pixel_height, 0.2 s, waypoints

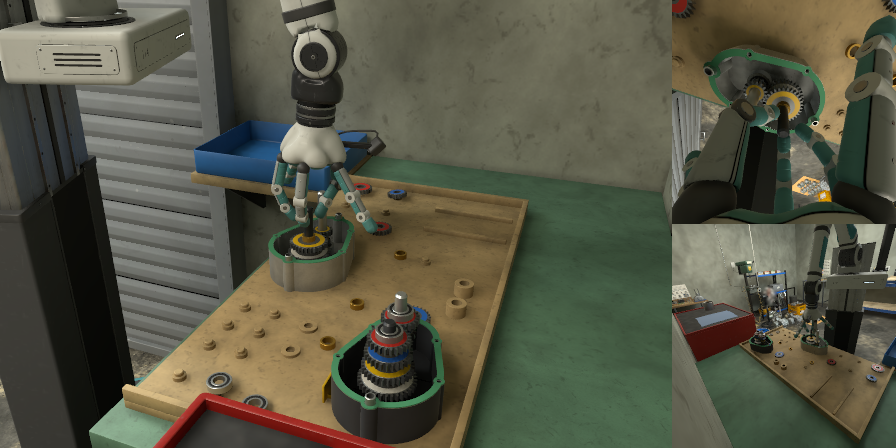R -44 406 892, -8 100 -2, -77 -8 -63, 29, tips 0 -22 147, 110 -35 132, 14 18 147, -13 18 147, -112 -37 129. Base. Camera 527, 0 43 90, 100 0 0

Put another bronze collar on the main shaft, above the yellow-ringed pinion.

R317191154501495499501t500499500i504499496m500500500r499501500l500500500 B500500500
